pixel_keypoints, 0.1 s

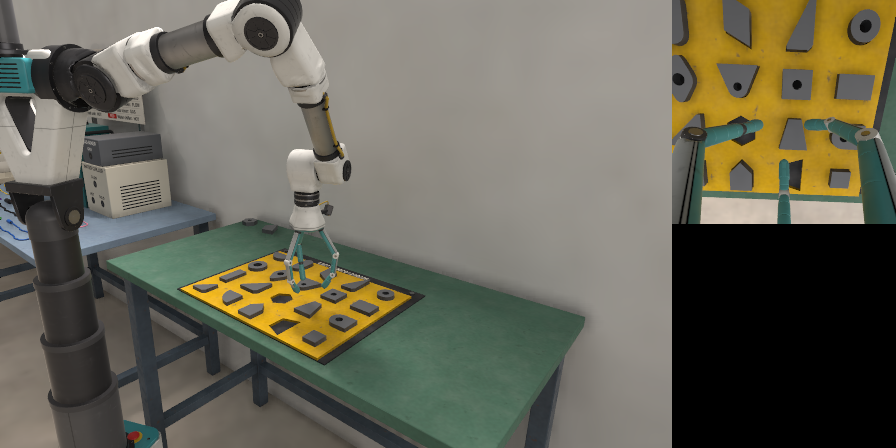R -69 146 1162, 0 95 31, 38 29 -88, 66, tips 0 -40 199, 34 20 200, -34 20 199. Base. Camera 572, 0 -95 -31

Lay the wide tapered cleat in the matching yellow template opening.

R472518501466576504478598498t500500500i500500500m500500500 B505495550
